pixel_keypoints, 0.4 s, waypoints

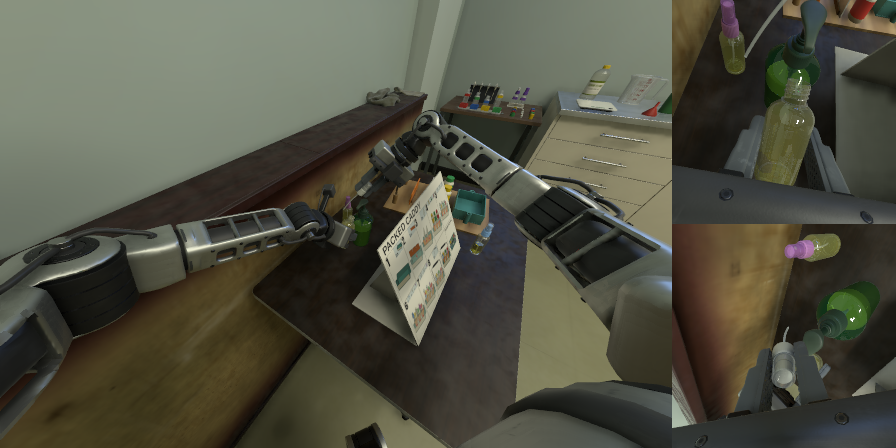R 73 -93 602, -64 56 52, 76 50 40, 21. L 27 25 615, 46 14 88, 79 39 -48, 38. Base. Head -19 41. Camera 527, 0 -75 -66

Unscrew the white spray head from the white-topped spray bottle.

R560405510524448516528454503 L493502542515513550511508520 B500500500
